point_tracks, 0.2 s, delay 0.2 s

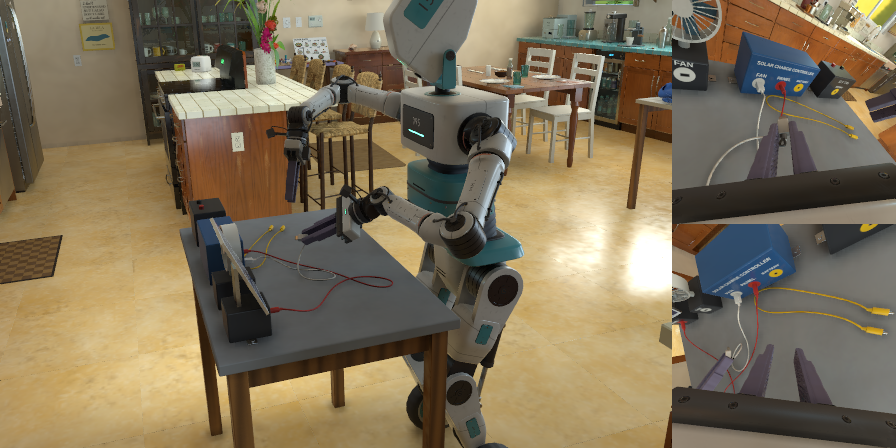R -140 -82 1950, -10 99 -13, 11 14 98, 33. L -81 35 1784, -80 37 47, -1 -79 61, 17. Base. Camera 736, -3 -94 -34
0: (293.6, 158.2, 1.965)
1: (287.9, 194.8, 1.924)
2: (290.9, 197.9, 1.976)
10: (340.7, 219.6, 1.727)
11: (306.4, 230.2, 1.795)
12: (306.1, 240.9, 1.773)
base: (0.000, 0.000, 0.000)

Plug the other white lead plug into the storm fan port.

0: (289.3, 156.7, 1.979)
1: (283.5, 195.0, 1.958)
2: (286.7, 195.2, 2.011)
10: (334.4, 230.4, 1.693)
11: (298.0, 250.4, 1.734)
12: (298.6, 255.2, 1.718)
